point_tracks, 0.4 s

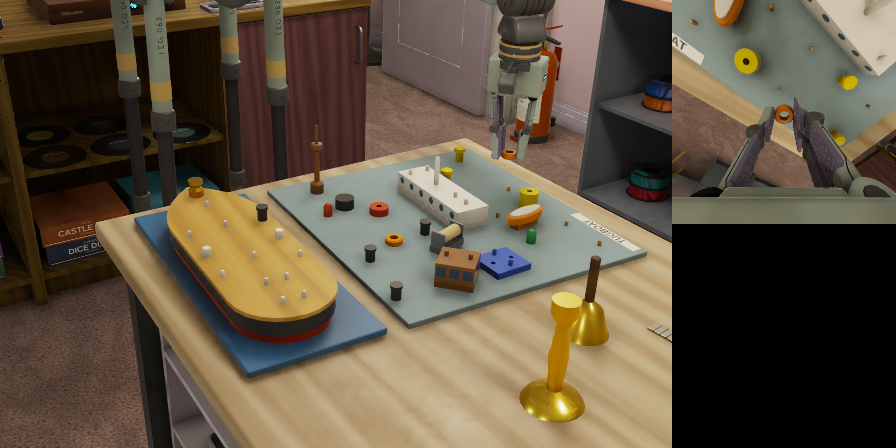R 282 -126 1356, 0 89 46, -91 -19 36, 24. Base. Camera 587, 0 -89 -46
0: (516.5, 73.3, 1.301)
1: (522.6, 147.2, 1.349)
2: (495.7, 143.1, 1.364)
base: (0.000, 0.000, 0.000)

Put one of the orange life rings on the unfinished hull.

0: (516.5, 73.4, 1.302)
1: (519.9, 147.0, 1.350)
2: (498.4, 143.6, 1.363)
base: (0.018, -0.009, 0.000)
